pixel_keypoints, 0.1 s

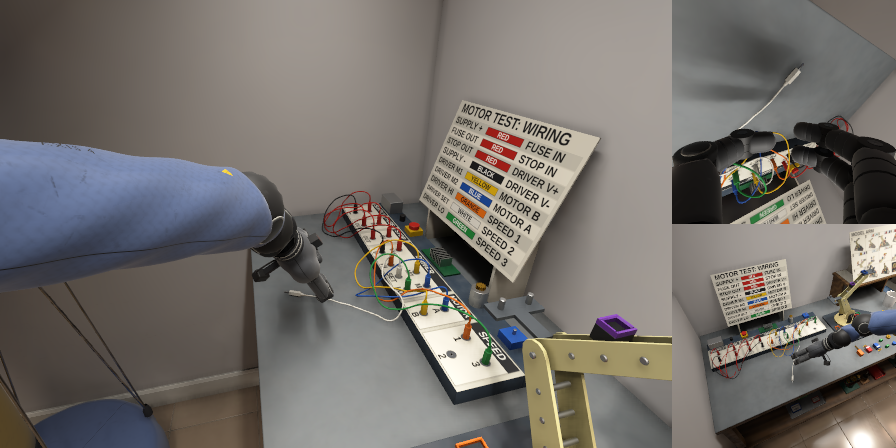R -41 102 746, 23 37 90, -46 -77 43, 19, tips 0 -21 159, 15 20 160, -15 20 160. Base. Camera 538, 0 -88 -47

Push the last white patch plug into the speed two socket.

R460537519480576514470561511t500500499i500500500m500500500 B500500500
